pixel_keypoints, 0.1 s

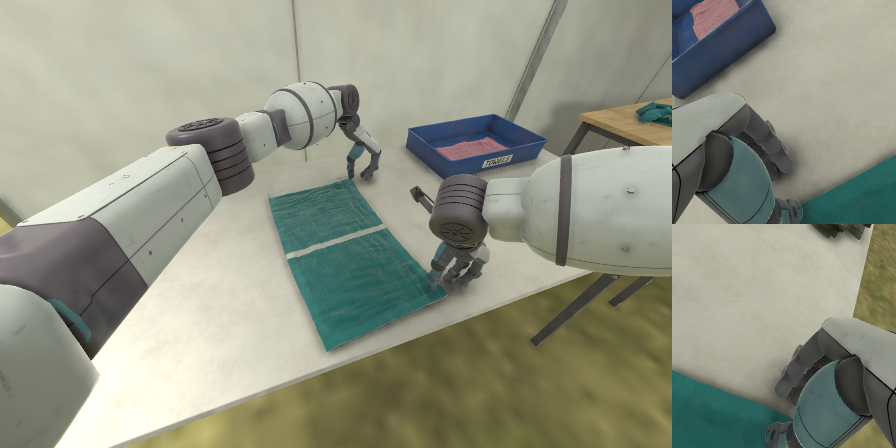R 242 127 613, -22 76 61, 92 -6 40, 31, tips 21 32 153, 30 83 155, 6 84 154. L 79 -172 936, -22 77 61, -91 6 -40, 31, tips 21 -32 153, 30 -84 154, 6 -84 155. Base. Head 26 43. Camera 545, 0 -73 -68

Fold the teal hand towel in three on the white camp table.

R634521492600582498620575498t500498500i500502500m500502500 L532372495516422499532420500t500502500i500498500m500498500 B500500500 E499499
